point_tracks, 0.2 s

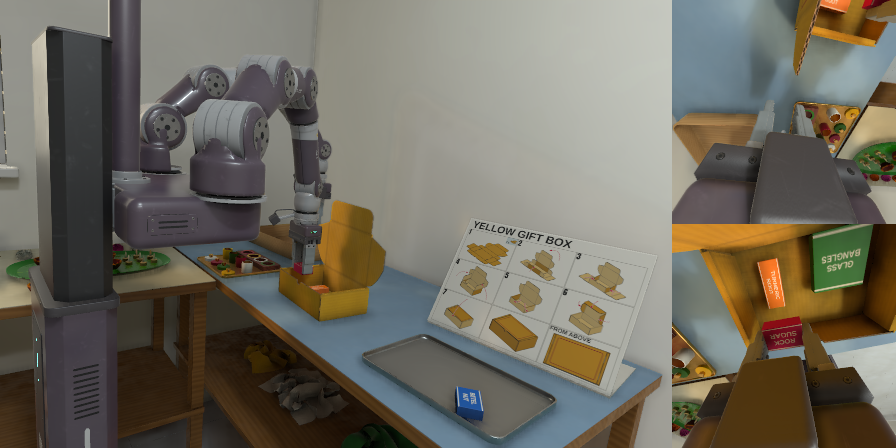R -93 117 1208, -9 98 18, 54 20 -82, 49. L -77 -11 1392, -10 98 17, -84 1 -55, 29. Base. Camera 435, 9 -98 -18
0: (304.4, 222.7, 1.186)
1: (295.4, 261.9, 1.236)
2: (307.3, 268.9, 1.180)
10: (314.4, 182.0, 1.371)
11: (304.1, 219.7, 1.379)
12: (317.4, 219.6, 1.405)
base: (0.000, 0.000, 0.000)

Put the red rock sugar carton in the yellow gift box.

0: (302.4, 235.0, 1.189)
1: (293.6, 273.8, 1.239)
2: (305.1, 281.2, 1.184)
10: (314.5, 182.0, 1.371)
11: (304.1, 219.7, 1.379)
12: (317.5, 219.7, 1.405)
